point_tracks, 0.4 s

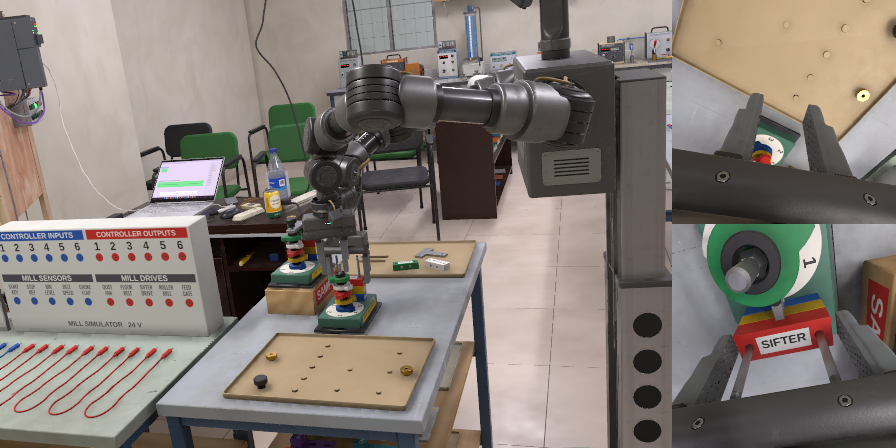R 34 139 1869, 12 95 28, -95 2 32, 86. L -2 93 1570, 12 95 27, -99 11 4, 36. Base. Camera 746, -12 -95 -27
0: (343.0, 232.9, 1.836)
1: (368.2, 277.1, 1.852)
2: (328.9, 277.1, 1.887)
10: (327.1, 213.0, 1.537)
11: (321.0, 267.5, 1.571)
12: (346.8, 264.7, 1.569)
base: (0.000, 0.000, 0.000)

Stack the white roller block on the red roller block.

0: (344.2, 209.0, 1.830)
1: (369.8, 253.0, 1.851)
2: (329.4, 254.8, 1.875)
